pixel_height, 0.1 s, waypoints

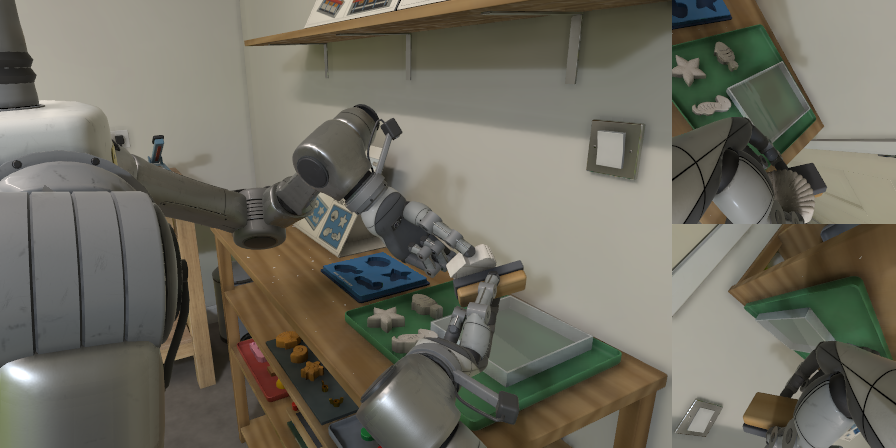R 193 291 582, 49 -59 64, 23 79 56, 19, tips 15 27 134, 16 77 135, 7 49 68, -11 46 61. L 165 254 607, 71 29 -65, -24 -76 -60, 31, tips 13 -18 134, 18 -82 135, 7 -49 67, -11 -46 60. Base. Camera 480, -1 31 95, 100 4 0

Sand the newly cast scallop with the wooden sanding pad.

R493290190500500500485t507530490i505467488m500500501r500500500 L480255230500500500485t509466491i503535489m500501501r500501501 B500500500
